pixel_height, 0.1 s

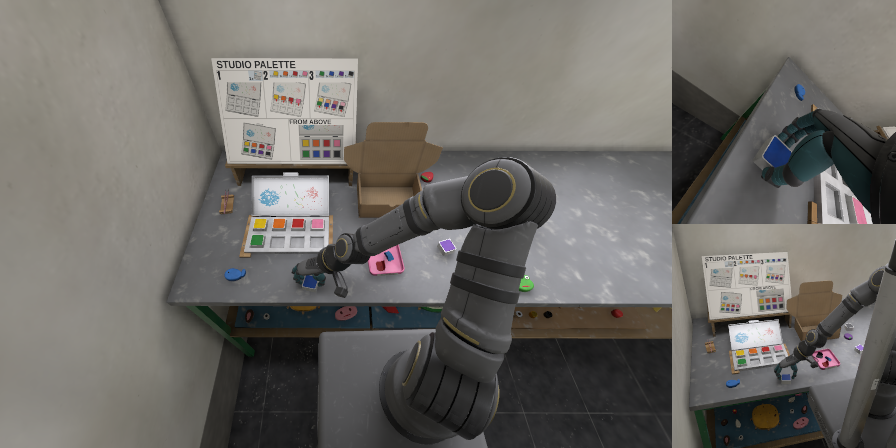R -69 705 319, 0 100 -1, -98 0 21, 40, tips 13 13 104, 18 66 106, 3 65 105. Base. Head -1 54. Camera 732, 0 81 59, 100 0 0

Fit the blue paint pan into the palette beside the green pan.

R309281027500500500481t500504500i500494500m500495500 B500500500
